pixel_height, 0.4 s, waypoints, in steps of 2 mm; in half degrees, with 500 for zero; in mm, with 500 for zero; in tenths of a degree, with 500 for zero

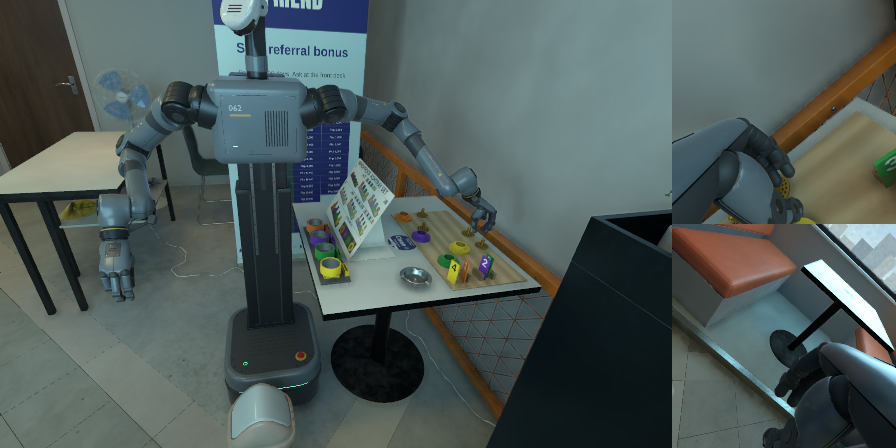R -524 614 715, -2 100 0, 30 1 -95, 34, tips 17 22 123, 26 72 125, 6 72 124, -13 40 67. L 568 597 1111, 0 100 -1, -98 0 -18, 22, tips 17 -27 124, 25 -66 125, 6 -66 125, -13 -40 67. Base. Camera 1484, 2 48 88, 100 -5 0

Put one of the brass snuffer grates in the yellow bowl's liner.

R128289435500500500501t500500500i500500500r500500500 L484230416500497500501t500500500i500500500m500500500r500500500 B500500500
